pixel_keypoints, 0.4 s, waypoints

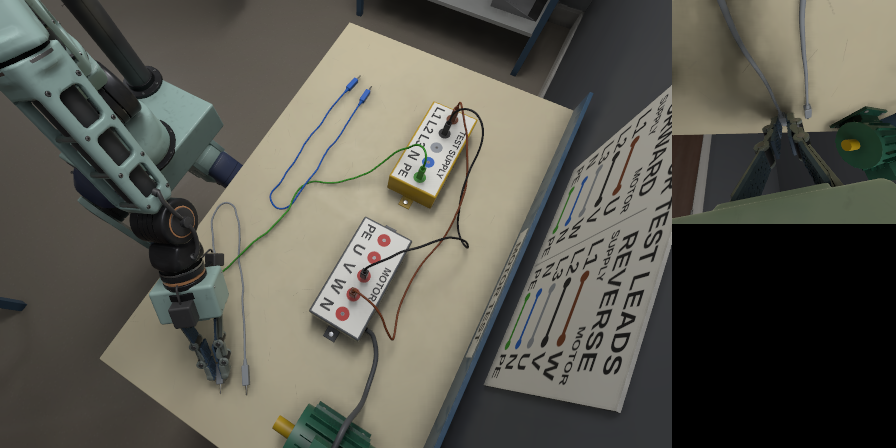R -206 246 635, 12 90 42, 99 -13 -1, 11. Base. Camera 700, -5 -35 -94

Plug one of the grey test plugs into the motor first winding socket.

R354598326373687365384691352 B500500500
